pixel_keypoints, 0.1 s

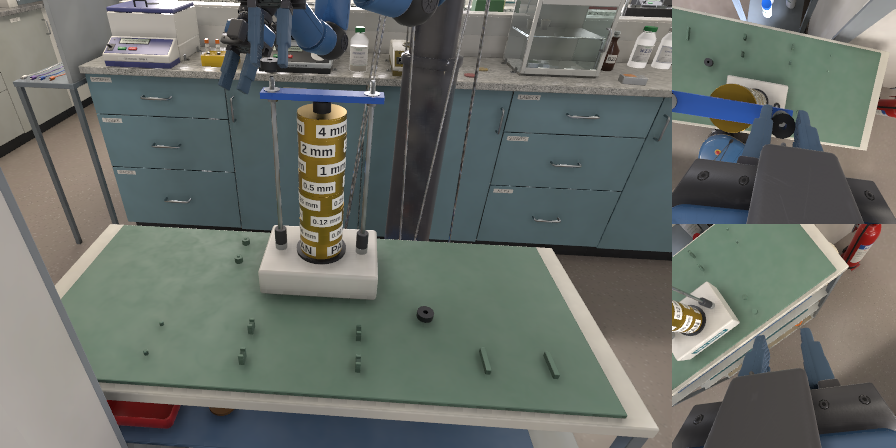R -208 -286 877, -30 95 4, -87 -29 40, 38. L -95 -239 615, -5 99 16, -100 -6 4, 27. Base. Camera 547, 2 -83 -56

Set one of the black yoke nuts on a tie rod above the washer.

R415206500 L435132503427255502440256504 B500500500
